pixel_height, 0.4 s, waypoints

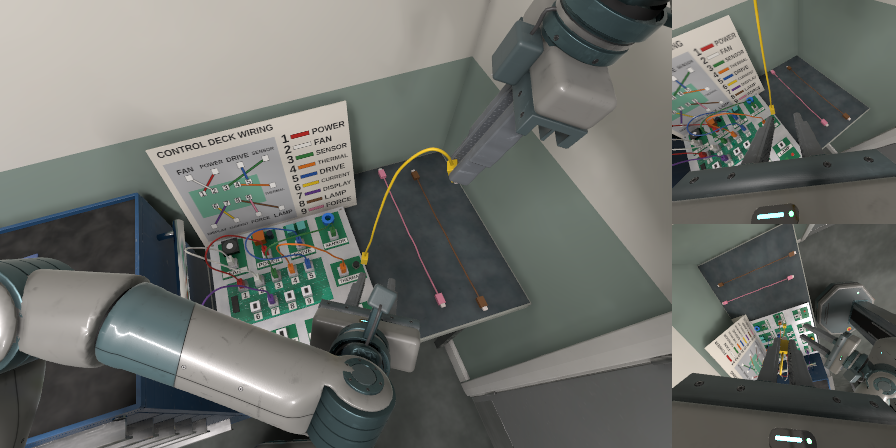R 135 330 262, -26 96 5, -19 0 -98, 15. L 38 546 192, 17 69 70, 97 0 -23, 37. Base. Camera 805, -4 87 49, 100 5 0

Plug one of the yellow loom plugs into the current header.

R447166476500500500485 L362280213 B500500500
